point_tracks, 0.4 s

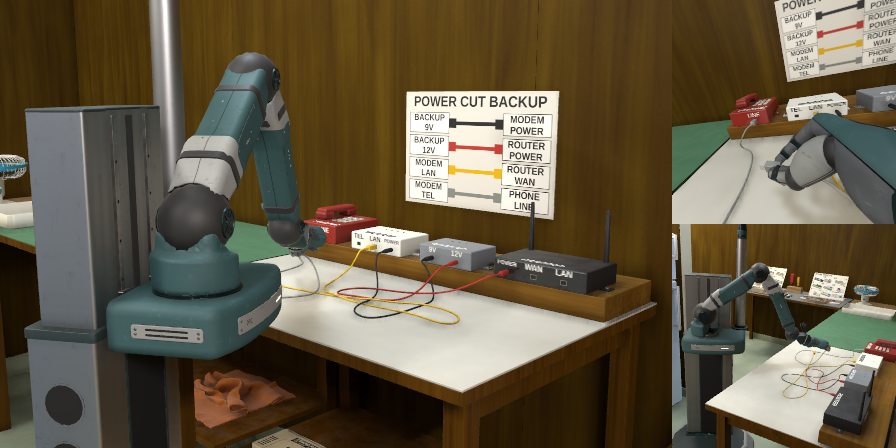R -88 66 1838, -36 46 82, 85 -21 49, 1, tips 16 34 125, 16 56 126, 7 44 64. Base. Camera 453, -1 -98 -17
0: (315.0, 227.7, 1.740)
1: (294.7, 251.1, 1.833)
2: (302.2, 249.1, 1.843)
3: (0.016, 0.034, 0.125)
4: (0.016, 0.056, 0.126)
5: (0.007, 0.044, 0.064)
base: (0.000, 0.000, 0.000)

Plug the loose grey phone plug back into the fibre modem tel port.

0: (317.7, 229.6, 1.741)
1: (296.5, 250.5, 1.836)
2: (303.9, 249.1, 1.845)
3: (0.016, 0.041, 0.122)
4: (0.017, 0.049, 0.124)
